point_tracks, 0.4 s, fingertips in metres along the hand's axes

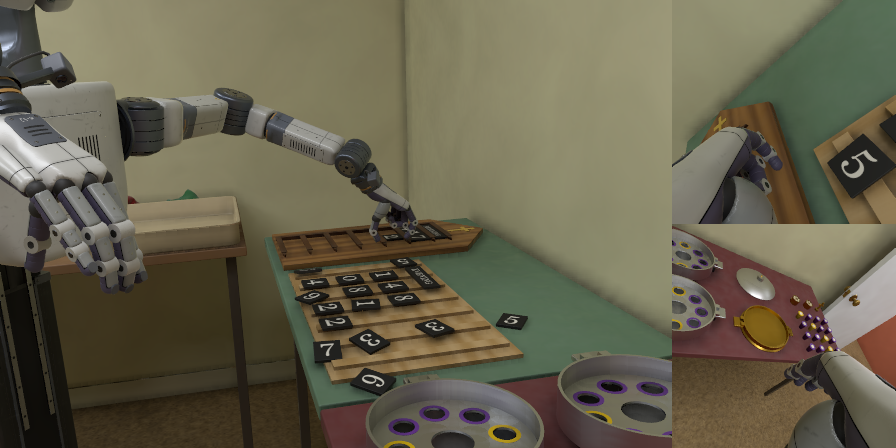R -225 37 570, 5 97 25, 90 6 -43, 96, tips 15 -12 123, 21 106 124, 4 106 125, -13 107 122, -28 104 102. L 139 32 1573, -3 95 30, -96 5 -26, 41, tips 15 -8 120, 15 -84 119, 6 -44 74, -10 -40 66, -21 -38 59. Base. Camera 488, -5 -97 -25
0: (59.0, 128.1, 0.540)
1: (34.1, 258.9, 0.594)
2: (130.5, 270.7, 0.545)
3 thumb: (0.015, -0.012, 0.123)
4 index: (0.021, 0.106, 0.124)
5 middle: (0.004, 0.106, 0.125)
6 ring: (-0.013, 0.107, 0.122)
7 little: (-0.028, 0.104, 0.102)
10: (394.6, 188.4, 1.538)
11: (380.0, 236.8, 1.565)
12: (403.5, 235.4, 1.581)
13 thumb: (0.015, -0.008, 0.120)
14 index: (0.015, -0.084, 0.119)
15 middle: (0.006, -0.044, 0.074)
16 ring: (-0.010, -0.040, 0.066)
17 little: (-0.021, -0.038, 0.059)
base: (0.000, 0.000, 0.000)

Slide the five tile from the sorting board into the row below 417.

0: (59.3, 128.2, 0.540)
1: (34.3, 258.9, 0.594)
2: (130.7, 270.7, 0.545)
10: (399.9, 198.1, 1.488)
11: (390.0, 249.3, 1.510)
12: (410.7, 246.5, 1.526)
13 thumb: (0.016, -0.016, 0.118)
14 index: (0.015, -0.078, 0.120)
17 little: (-0.021, -0.039, 0.059)
